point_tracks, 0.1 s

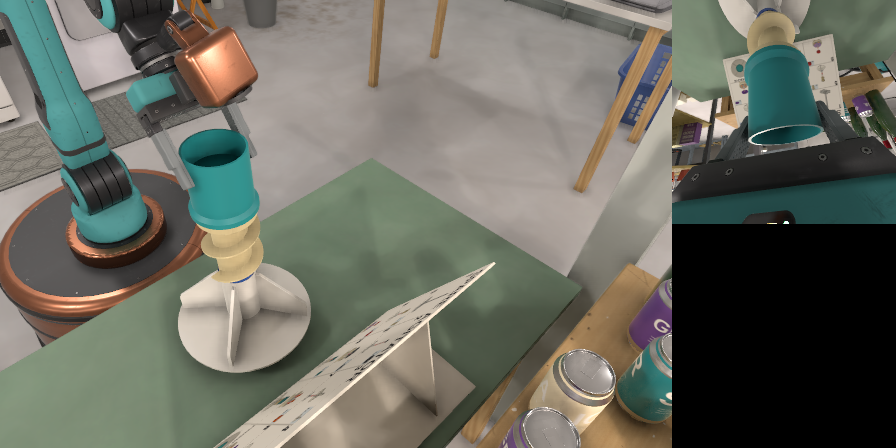R -150 -76 605, 41 88 24, 72 -47 51, 83. Base. Camera 724, 2 -72 -69
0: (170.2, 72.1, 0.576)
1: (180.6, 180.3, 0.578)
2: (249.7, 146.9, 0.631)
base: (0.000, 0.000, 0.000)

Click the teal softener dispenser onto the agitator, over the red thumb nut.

0: (170.2, 69.9, 0.573)
1: (184.2, 176.8, 0.578)
2: (246.9, 146.7, 0.626)
